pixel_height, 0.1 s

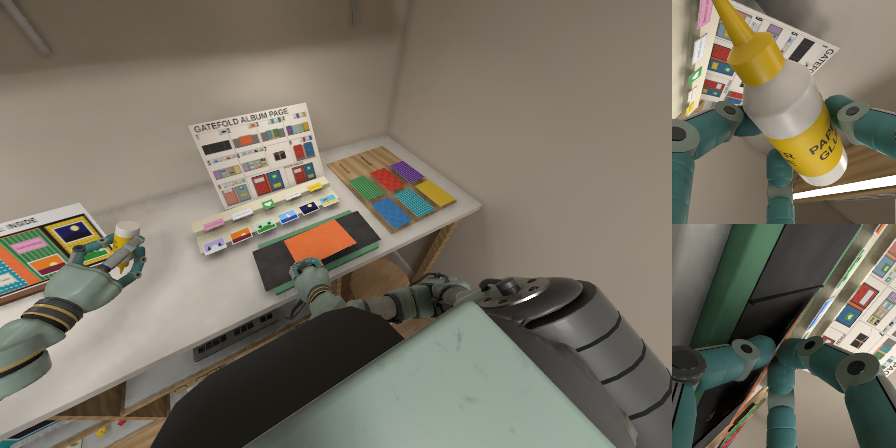R -93 562 336, -38 46 80, -19 -89 42, 1, tips 0 -14 145, 5 0 146, -6 1 146. L -438 393 284, 3 19 98, -93 -36 10, 34, tips 0 36 147, 18 -9 145, -15 -12 145. Base. Head -29 49. Camera 609, 0 75 66, 100 0 0

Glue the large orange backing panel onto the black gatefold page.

R302266039487500494499t500505498i489497494m511496494 L131243216500500500485t500476491i499510497m506518493 B500500500
